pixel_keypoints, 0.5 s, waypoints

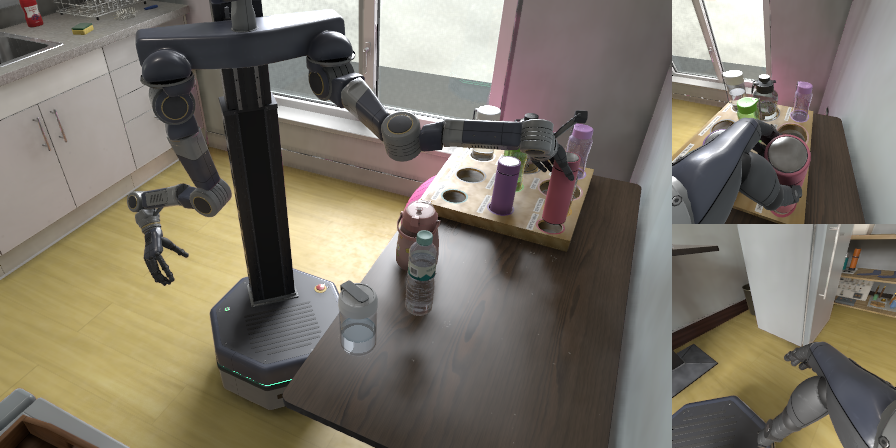R -493 132 1676, 62 69 38, -18 59 -79, 96, tips 15 -12 123, 21 106 124, 4 106 125, -13 107 122, -28 104 102. L 586 -142 1378, 64 61 47, 3 59 -81, 53, tips 15 -12 124, 21 -79 125, 3 -80 126, -13 -74 121, -28 -75 109. Base. Camera 1692, -3 -81 -59

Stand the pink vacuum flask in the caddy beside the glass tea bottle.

R313523500349544500334580500 L704375510730431514721415505t502478497i500512499m501510498r500501500l500500500
